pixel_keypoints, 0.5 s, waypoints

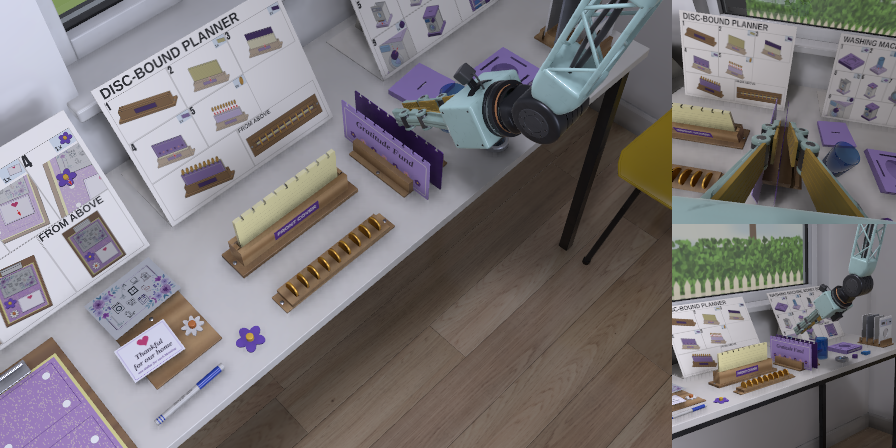R 136 -206 1415, -54 -10 84, 71 -58 39, 16. Camera 1186, -6 -59 -80

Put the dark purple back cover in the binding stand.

R607341521560349521573334520
